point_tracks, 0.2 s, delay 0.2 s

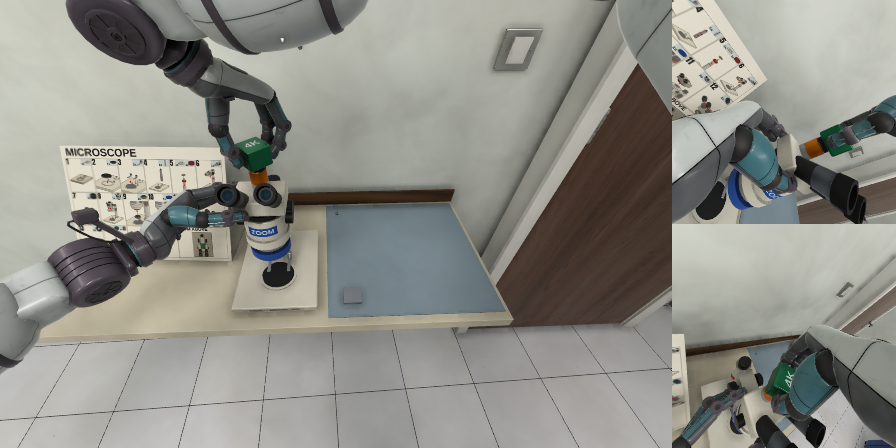R -149 -131 521, 0 73 69, 73 -47 50, 43, tips 22 26 153, 34 89 155, 9 89 155. L -194 -38 566, 98 -14 16, 21 56 -80, 74, tips 18 -20 156, 33 -110 157, 9 -118 154. Base. Head -3 43. Camera 1353, 0 -73 -68
0: (237.7, 80.0, 0.438)
1: (237.3, 156.9, 0.505)
2: (267.7, 144.9, 0.536)
3: (0.022, 0.026, 0.153)
4: (0.034, 0.089, 0.155)
5: (0.009, 0.089, 0.155)
10: (172.0, 211.8, 0.547)
11: (235.3, 216.5, 0.529)
12: (238.3, 192.2, 0.604)
13: (0.018, -0.020, 0.156)
14: (0.033, -0.110, 0.157)
15: (0.009, -0.118, 0.154)
base: (0.000, 0.000, 0.000)
head: (-0.053, 0.746)

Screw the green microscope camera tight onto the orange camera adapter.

0: (237.8, 80.0, 0.438)
1: (234.7, 158.3, 0.501)
2: (270.3, 144.2, 0.538)
3: (0.022, 0.019, 0.153)
4: (0.034, 0.096, 0.155)
5: (0.009, 0.096, 0.155)
10: (172.0, 211.7, 0.548)
11: (235.6, 213.9, 0.536)
12: (237.9, 193.7, 0.599)
13: (0.020, -0.036, 0.155)
14: (0.032, -0.100, 0.158)
head: (-0.050, 0.747)
